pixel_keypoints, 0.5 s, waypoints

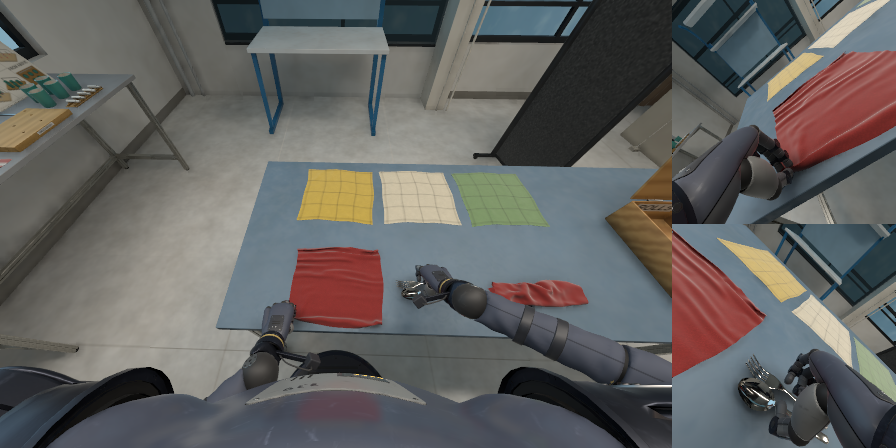R 268 199 708, 0 58 81, -11 -81 58, 14, tips 17 26 106, 17 67 108, 6 43 74, -10 40 66, -22 39 60. L -132 277 660, 0 40 92, -2 92 -40, 0, tips 15 -43 122, 21 -56 125, 4 -55 124, -13 -52 122, -28 -54 109. Base. Head 0 54. Camera 716, 0 -58 -81

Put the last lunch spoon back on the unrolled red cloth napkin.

R603577485590605491587594484t500502499i500499500m500500501r500500500l500500499 L445637500t500494498i500506498m500502499r500500500l500500500 B500500500 E500500
